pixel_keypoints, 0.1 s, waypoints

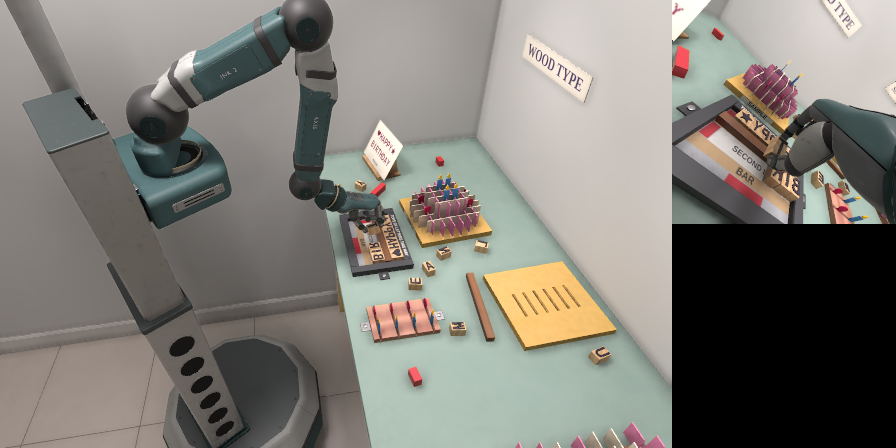R 96 5 1133, 31 71 64, 94 -33 -9, 14, tips 15 27 124, 15 68 125, 7 45 62. Base. Camera 824, -5 -75 -66

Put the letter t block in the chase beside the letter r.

R522454495531507494538503495t501518495i503483495m500500500 B500500500
